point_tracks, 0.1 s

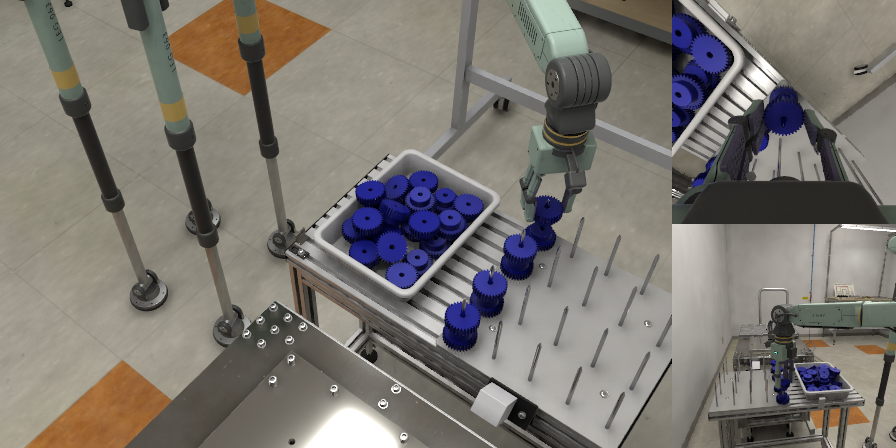R 338 -33 1224, 4 65 76, 100 -8 1, 50. Base. Camera 1016, -4 -66 -75
0: (560.3, 147.3, 1.133)
1: (525.2, 204.0, 1.223)
2: (568.7, 200.3, 1.224)
base: (0.000, 0.000, 0.000)

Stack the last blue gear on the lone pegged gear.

0: (557.8, 156.7, 1.148)
1: (526.3, 212.0, 1.238)
2: (563.8, 208.8, 1.239)
